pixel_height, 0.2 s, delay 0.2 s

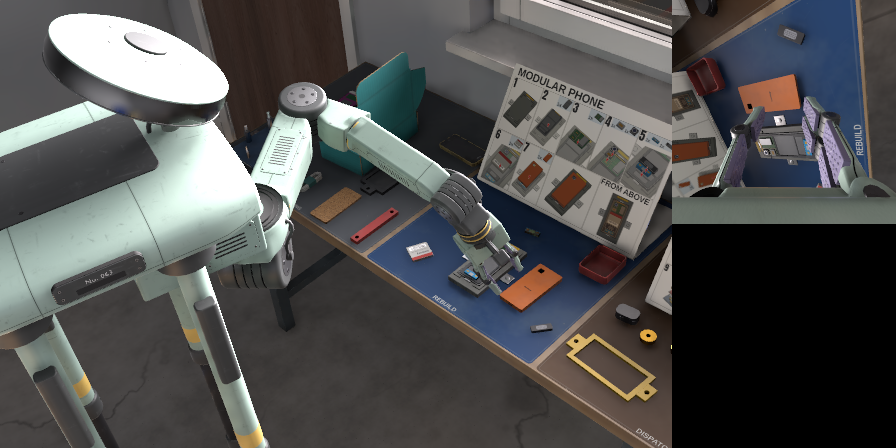R 172 1232 1194, 35 93 12, -84 37 -40, 49. Base. Camera 1315, -9 66 74, 99 13 0

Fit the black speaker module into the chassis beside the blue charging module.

R533298068498528522502
